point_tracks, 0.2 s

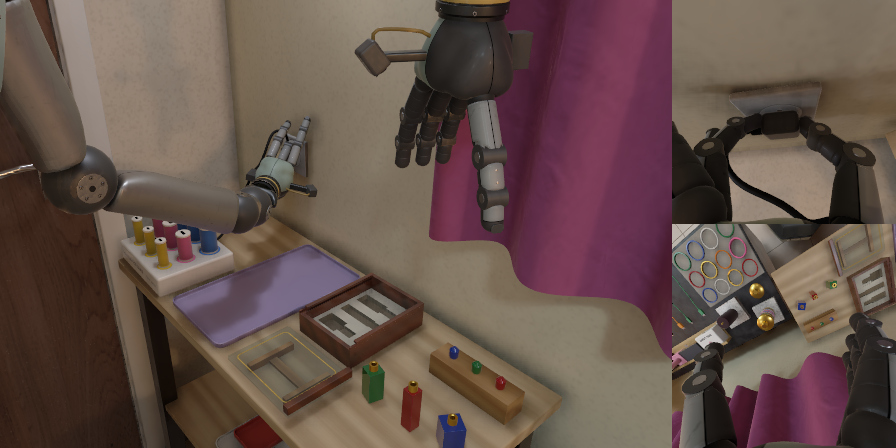R 111 -43 551, 0 88 47, -27 -45 85, 126, tips 0 -75 145, 23 74 147, 0 74 147, -23 74 147. L -102 -142 1305, 25 -47 85, -21 83 52, 33, tips 0 23 143, 23 -110 122, 0 -29 145, -23 -77 145. Base. Camera 673, 0 -88 -47
0: (466.8, 47.0, 0.495)
1: (491.1, 211.2, 0.489)
2: (422.6, 150.3, 0.613)
3: (0.000, -0.075, 0.145)
4: (0.023, 0.074, 0.147)
5: (0.000, 0.074, 0.147)
6: (-0.023, 0.074, 0.147)
10: (271.0, 181.4, 1.203)
11: (287.3, 169.9, 1.319)
12: (291.4, 148.7, 1.291)
13: (0.000, 0.023, 0.143)
14: (0.023, -0.110, 0.122)
15: (0.000, -0.029, 0.145)
16: (-0.023, -0.077, 0.145)
base: (0.000, 0.000, 0.000)

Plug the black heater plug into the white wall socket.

0: (468.8, 47.5, 0.498)
1: (492.8, 210.8, 0.492)
2: (424.2, 150.5, 0.616)
10: (276.7, 177.2, 1.214)
11: (293.3, 163.5, 1.326)
12: (296.6, 148.5, 1.306)
13: (0.000, -0.016, 0.121)
14: (0.023, -0.104, 0.128)
15: (0.000, 0.023, 0.118)
